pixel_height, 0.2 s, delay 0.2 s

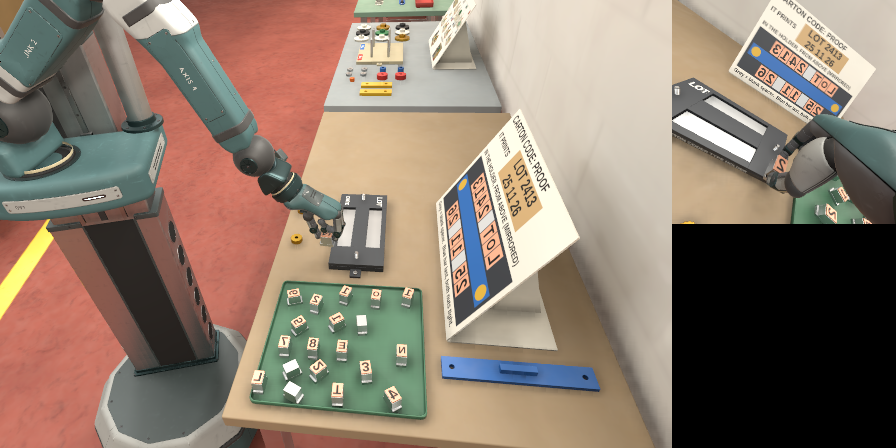R -49 591 686, 3 99 12, 96 0 -27, 11, tips 15 29 124, 15 65 125, 6 44 71. Base. Camera 671, -3 63 77, 100 5 0

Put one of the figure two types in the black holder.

R342221071498487501489t501503500i500497500m500500500 B500500500
